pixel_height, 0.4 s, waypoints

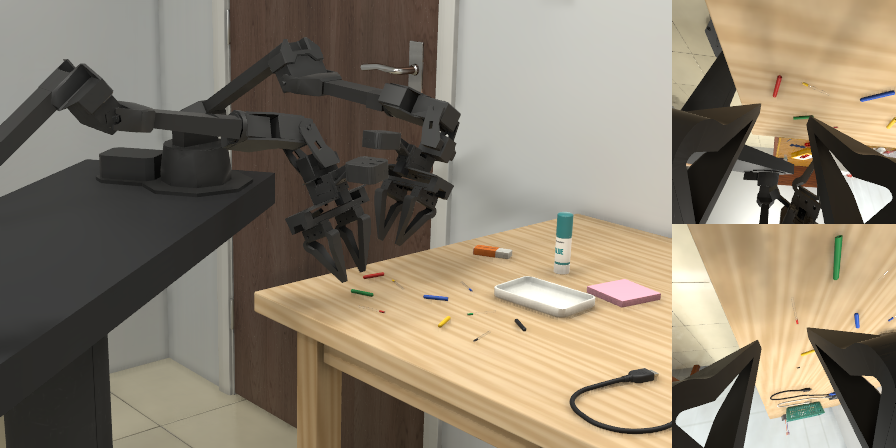R 29 483 1497, 39 90 -21, 56 -6 83, 45. L 89 480 1658, -40 85 -33, 53 -7 -84, 45. Camera 548, 0 27 96, 100 -1 0

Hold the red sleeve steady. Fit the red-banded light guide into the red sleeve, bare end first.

R352268064500500500500 L389236065500500500500
